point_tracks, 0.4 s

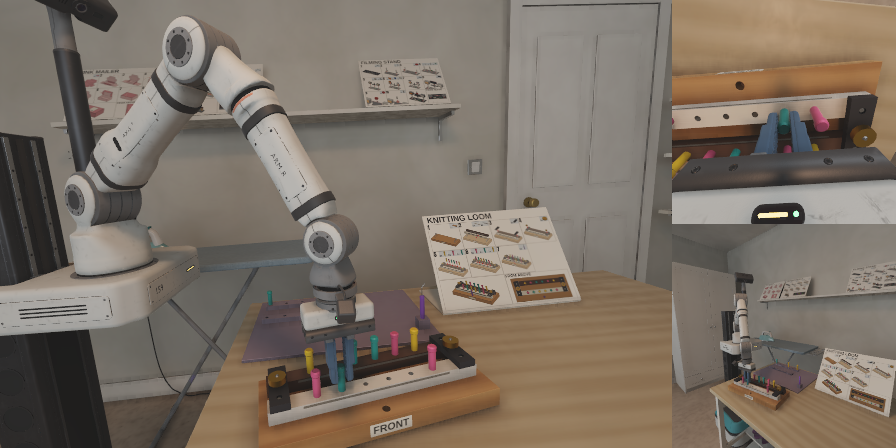R 8 244 502, 7 99 15, -97 10 -24, 14. Base. Camera 406, -6 -99 -15
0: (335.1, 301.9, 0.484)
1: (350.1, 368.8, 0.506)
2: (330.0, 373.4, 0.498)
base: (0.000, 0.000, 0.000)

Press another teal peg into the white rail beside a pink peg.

0: (335.2, 302.6, 0.485)
1: (353.4, 368.8, 0.508)
2: (326.8, 374.9, 0.497)
